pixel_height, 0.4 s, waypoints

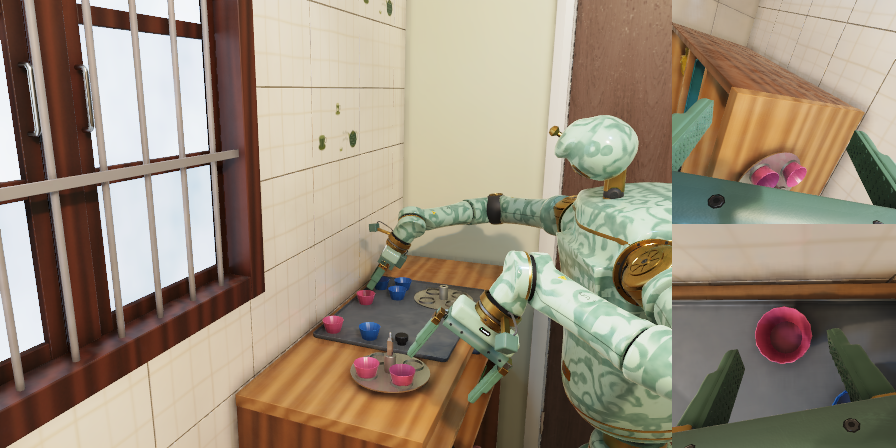R 103 534 1528, -50 86 11, 21 0 98, 69. L 172 445 820, -54 82 15, -79 -57 22, 110. Base. Camera 609, 0 23 97, 100 1 0

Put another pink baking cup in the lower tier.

R366289045500500500496 L443371164501501499500 B501500500
